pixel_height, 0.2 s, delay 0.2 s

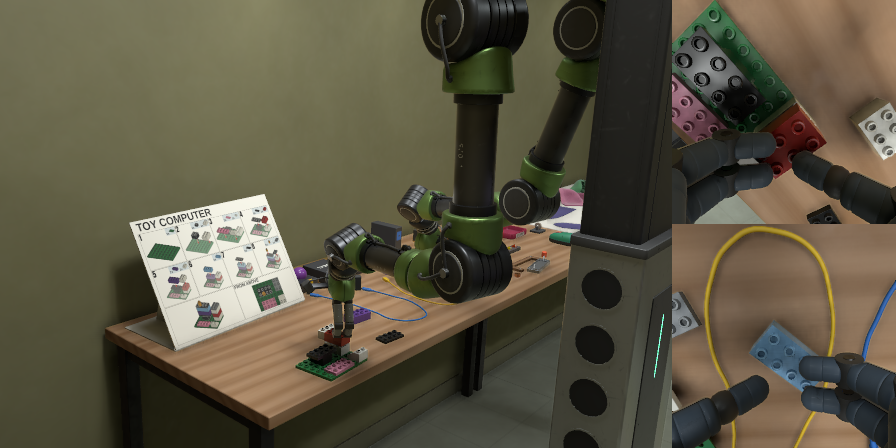R 259 629 1805, 0 100 0, -65 0 -76, 20, tips 0 -19 129, 12 18 131, -12 18 131. L 22 623 1420, -1 100 3, -14 -3 99, 11, tips 0 14 129, 12 -14 131, -12 -14 130. Base. Camera 672, 1 26 97, 100 -2 0

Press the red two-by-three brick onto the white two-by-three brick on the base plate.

R425278043500500500501t500500500i500500500m500500500 L338336041500500500489t500493496i500504498m500504498 B500500500
